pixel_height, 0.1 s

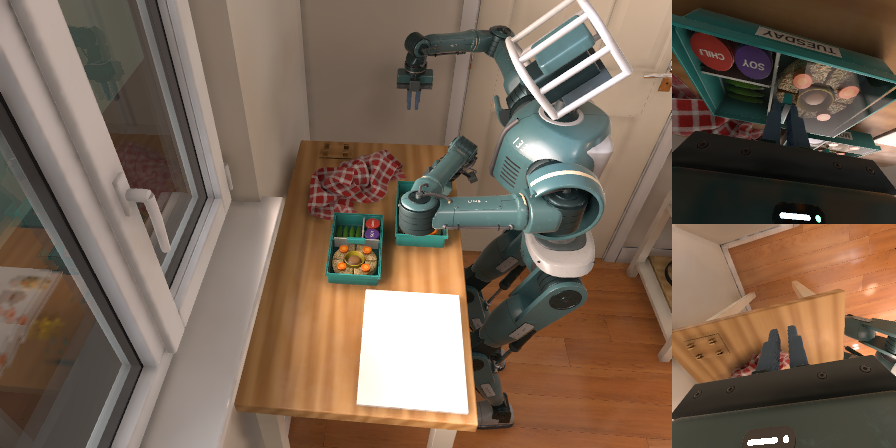R 225 945 1522, 1 100 0, 99 -1 -11, 13. L 220 1031 1143, -42 91 4, -10 -1 -99, 9. Base. Camera 1099, -2 70 72, 100 3 0

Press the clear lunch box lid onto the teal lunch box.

R412104154 L422203064501500502491
